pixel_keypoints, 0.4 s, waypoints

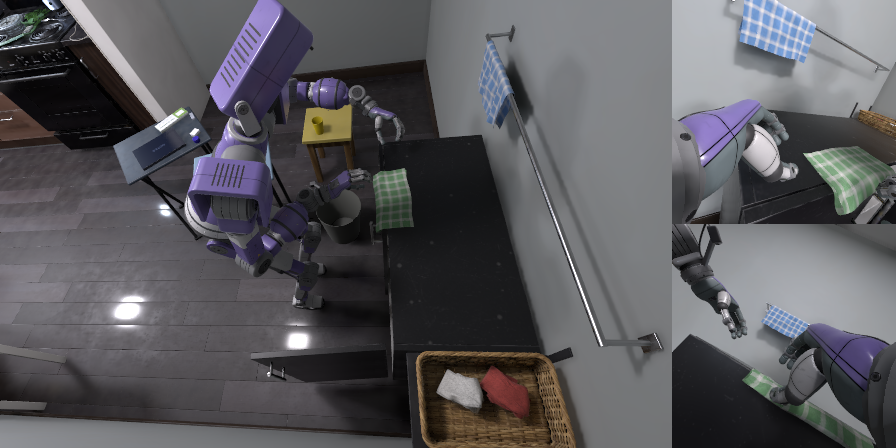R 106 -159 1181, 92 0 39, 32 -58 -75, 41, tips 15 19 124, 21 75 126, 4 74 126, -13 75 122. L 207 -319 1207, 17 98 5, -91 13 39, 40, tips 15 -19 124, 21 -74 125, 4 -74 125, -13 -75 122. Base. Camera 1750, -15 -52 -84

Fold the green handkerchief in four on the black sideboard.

R499428512526436509530422516t500500500i500500500m500500500r500499500 L554325501548374497564371495t500500500i500500500r500500500 B500500500
